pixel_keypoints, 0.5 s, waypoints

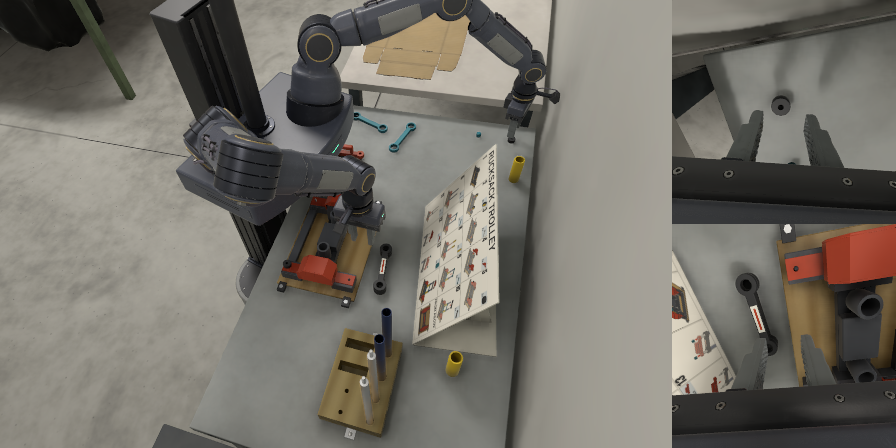R 66 33 1150, 12 60 79, -92 -23 31, 33. L 553 -296 1450, 9 60 80, -53 70 -47, 41. Base. Camera 1095, -10 -59 -80

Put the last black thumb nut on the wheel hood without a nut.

R521473500536522500516515500 L682326524670380523677362523 B500500500
